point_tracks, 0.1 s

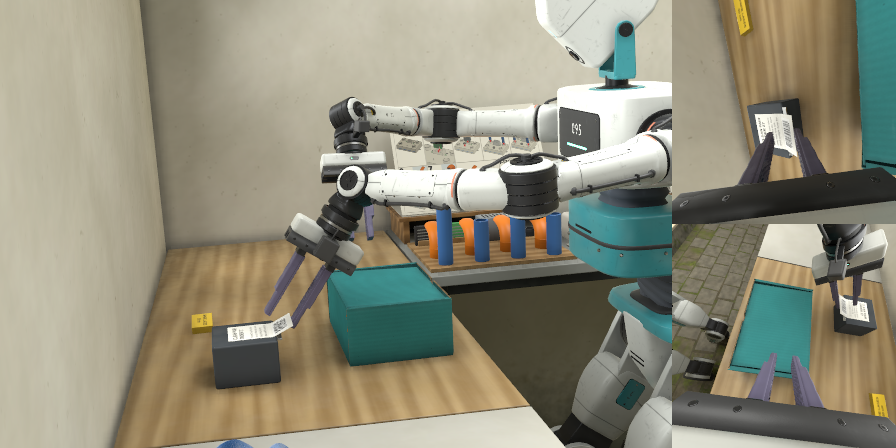R 48 19 1799, 9 94 -31, -99 5 -13, 27. L -93 155 1573, -51 85 10, 85 48 21, 36. Base. Camera 568, -7 -98 -20
0: (353.4, 176.2, 1.837)
1: (371.0, 232.1, 1.802)
2: (347.7, 233.4, 1.796)
10: (316.9, 253.8, 1.562)
11: (295.4, 320.4, 1.579)
12: (267.3, 305.3, 1.567)
base: (0.000, 0.000, 0.000)

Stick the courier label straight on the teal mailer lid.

0: (353.3, 176.5, 1.836)
1: (370.9, 232.3, 1.802)
2: (347.6, 233.6, 1.796)
10: (316.9, 253.9, 1.562)
11: (286.6, 315.7, 1.576)
12: (276.3, 310.2, 1.571)
